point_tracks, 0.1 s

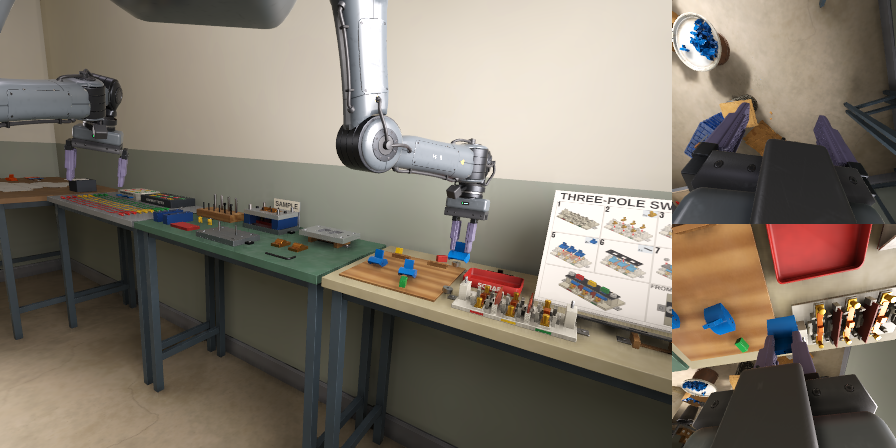R 313 56 874, -11 99 11, 83 16 -53, 24. L -595 -115 866, -26 92 29, 89 11 44, 94. Base. Camera 334, 5 -98 -21
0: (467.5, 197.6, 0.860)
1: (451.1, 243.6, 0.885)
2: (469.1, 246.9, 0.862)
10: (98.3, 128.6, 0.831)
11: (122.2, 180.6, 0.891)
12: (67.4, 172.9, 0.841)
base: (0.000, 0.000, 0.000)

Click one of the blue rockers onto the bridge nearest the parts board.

0: (482.0, 200.6, 0.809)
1: (470.2, 250.0, 0.834)
2: (479.0, 251.6, 0.823)
10: (98.4, 128.6, 0.831)
11: (122.2, 180.5, 0.891)
12: (67.5, 172.9, 0.842)
